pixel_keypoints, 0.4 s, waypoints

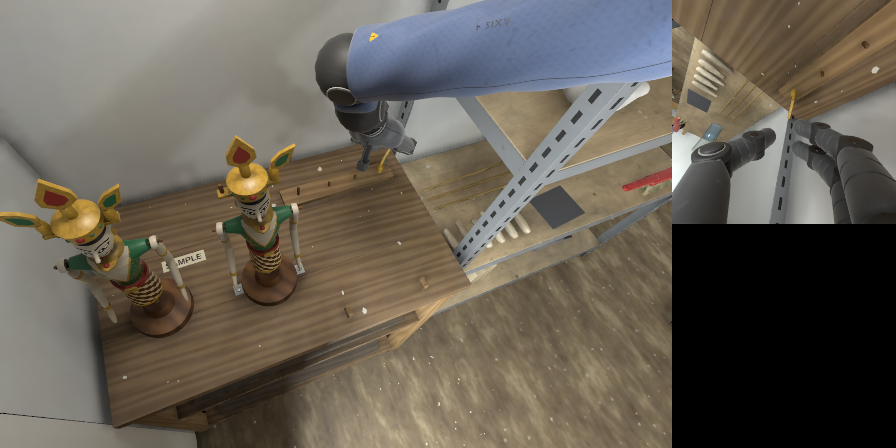R 112 -181 863, 28 0 96, -89 -36 26, 21, tips 0 -22 177, 15 21 178, -15 21 178. Base. Camera 801, 9 -49 -87

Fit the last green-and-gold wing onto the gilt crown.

R534389579550405572538395567t500500500i500500500m500500500 B500500500
